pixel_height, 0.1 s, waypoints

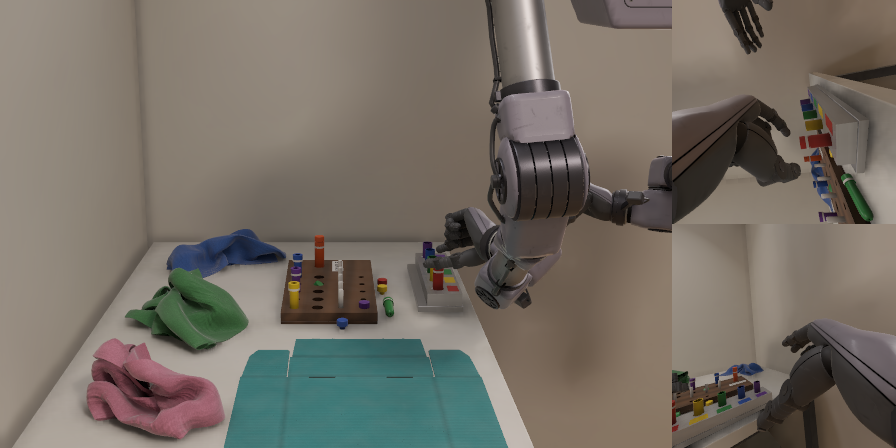R 360 401 1618, -89 44 -6, -36 -62 70, 96, tips 15 -12 123, 26 105 124, 5 106 125, -16 106 122, -40 102 103. L 168 435 1465, -81 36 45, -37 28 -89, 26, tips 15 -18 125, 23 -76 126, 5 -43 74, -11 -40 66, -27 -38 59. Base. Camera 533, 0 25 97, 100 0 0

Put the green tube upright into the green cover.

R533210131499501501500t500500500i500500500r500500500 L415260086485483469516t500511500i501490500m500500499r500500500l500500500 B500500500
